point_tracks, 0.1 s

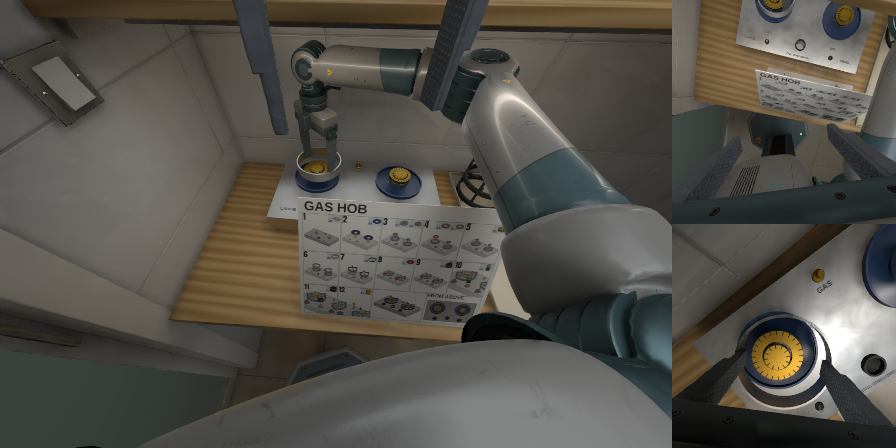R -53 -198 700, 1 61 79, 65 60 -47, 110. L 21 -103 189, 1 60 80, 96 -22 16, 128. Base. Camera 585, 0 -60 -80
0: (314.9, 122.9, 0.605)
1: (305.7, 150.5, 0.730)
2: (331.3, 170.0, 0.670)
10: (383.7, -198.3, 0.093)
11: (437.7, 89.8, 0.201)
12: (271.5, 113.6, 0.177)
base: (0.000, 0.000, 0.000)

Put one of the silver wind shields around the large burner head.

0: (311.7, 130.3, 0.628)
1: (303.0, 155.2, 0.754)
2: (327.9, 175.2, 0.694)
10: (384.6, -198.5, 0.093)
11: (438.1, 89.8, 0.201)
12: (271.9, 113.6, 0.177)
